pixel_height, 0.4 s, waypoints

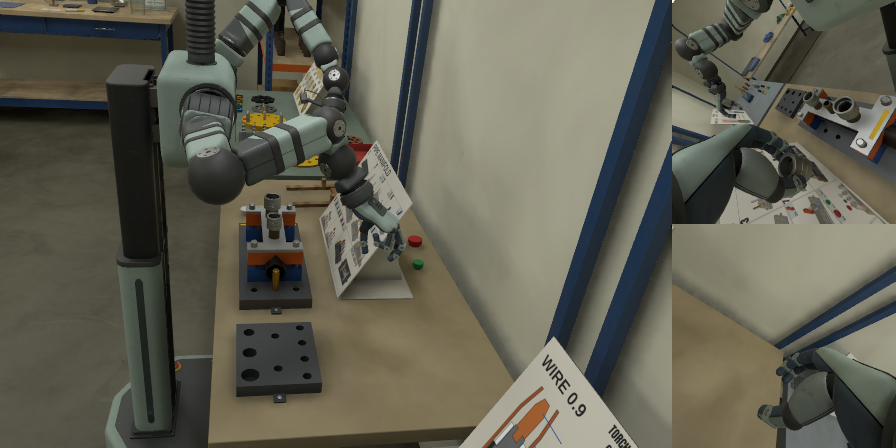R 130 558 965, 0 100 0, 96 0 -29, 40, tips 13 13 105, 20 66 106, 6 65 105, -9 34 55. L 14 534 1400, 1 100 1, 5 -1 100, 25, tips 13 -20 104, 20 -57 105, 5 -57 105, -8 -36 47. Base. Camera 808, 4 46 89, 100 -8 0

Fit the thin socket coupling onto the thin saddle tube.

R378251250t500500500i500500500m500500500r500500499 L286179238500552501485t501488497i499507498m500505498r500500500 B500500500
